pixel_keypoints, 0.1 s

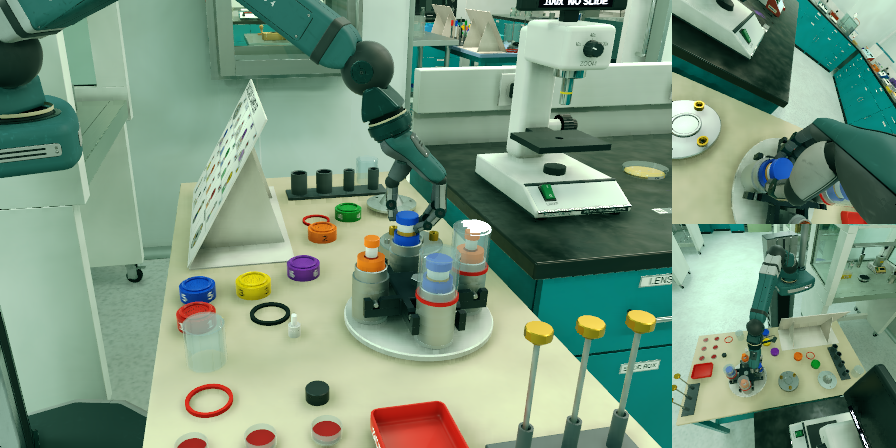R 112 -11 927, -21 88 42, 95 29 -14, 26, tips 15 26 124, 21 66 125, 4 67 126. Base. Camera 485, 0 -92 -39

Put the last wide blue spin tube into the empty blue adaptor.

R591383501560486500579495502t501513497i499494499m501493498 B500500500
